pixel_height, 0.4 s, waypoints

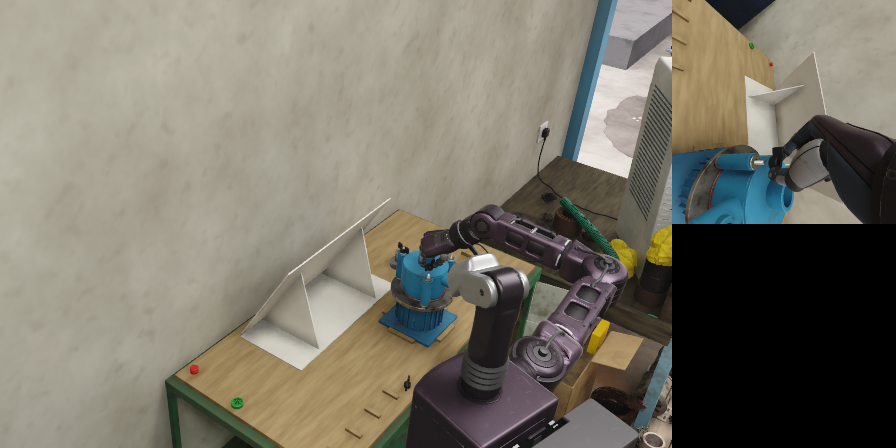R 264 999 1383, -3 90 43, -100 -1 -5, 5, tips 13 26 104, 13 48 106, 6 38 53, -9 36 47, -18 35 43. Base. Camera 1238, 2 54 84, 100 -5 0

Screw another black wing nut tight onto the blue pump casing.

R427269222500500500495t501512496i502488496m500500500r500500500l501499501 B500500500
